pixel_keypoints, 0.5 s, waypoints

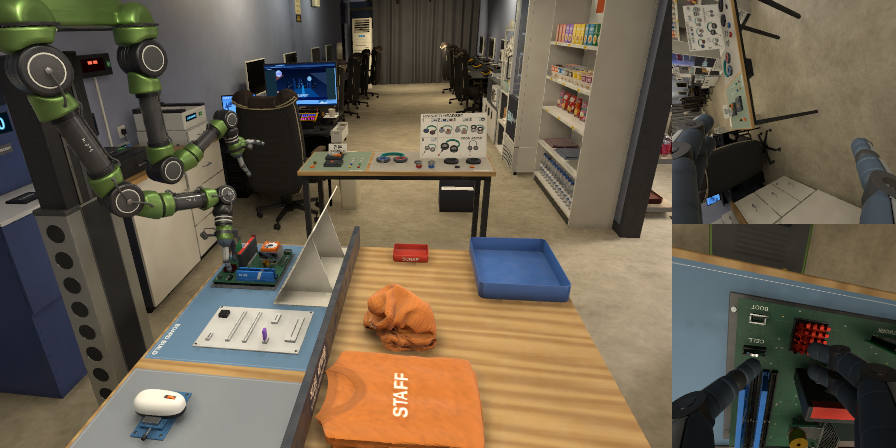R -376 136 1602, 4 88 48, -9 -47 88, 44, tips 0 -31 145, 12 31 147, -12 30 147. L -364 -293 2000, 47 29 83, -31 94 -16, 126, tips 0 75 145, 12 -74 147, -12 -74 147. Base. Camera 1624, -5 -92 -39

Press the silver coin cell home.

R389518504393570501395553507t500500500i500500500m500500500 L400383500 B500500500
